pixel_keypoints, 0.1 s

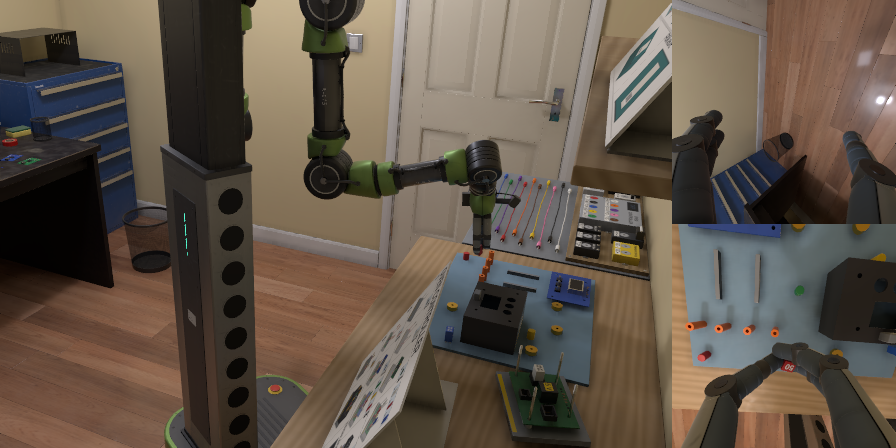R 347 51 1478, 6 94 35, -21 35 -91, 0, tips 0 -8 143, 12 -3 141, -12 14 148. L -440 -200 2231, 16 41 90, -28 89 -36, 126, tips 0 75 145, 12 -74 147, -12 -74 147. Base. Camera 1620, 3 -91 -41

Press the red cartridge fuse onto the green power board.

R655469473657539473660544472t500521489i500490493m500468482 L366390500 B500500500
